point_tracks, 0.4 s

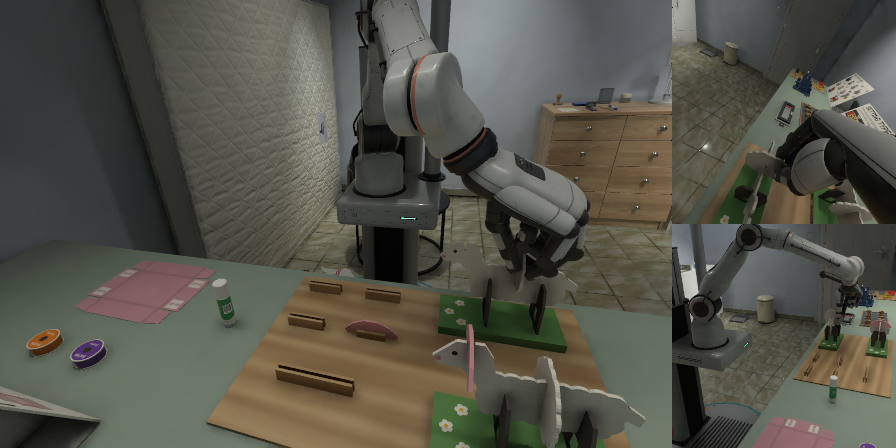R 277 56 509, 17 82 55, 93 5 -36, 0, tips 21 56 176, 33 75 179, 8 76 177, -14 61 79, -31 60 72. Base. Camera 442, -7 -90 -43
0: (534.4, 190.8, 0.443)
1: (514.8, 260.5, 0.513)
2: (530.0, 261.7, 0.506)
3: (0.021, 0.056, 0.176)
4: (0.033, 0.075, 0.179)
5: (0.008, 0.076, 0.177)
6: (-0.014, 0.061, 0.079)
7: (-0.031, 0.060, 0.072)
base: (0.000, 0.000, 0.000)

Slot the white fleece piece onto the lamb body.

0: (532.3, 197.8, 0.449)
1: (513.8, 266.4, 0.517)
2: (528.9, 267.6, 0.510)
3: (0.024, 0.082, 0.166)
4: (0.029, 0.059, 0.172)
5: (0.008, 0.065, 0.171)
6: (-0.014, 0.060, 0.079)
7: (-0.030, 0.059, 0.072)
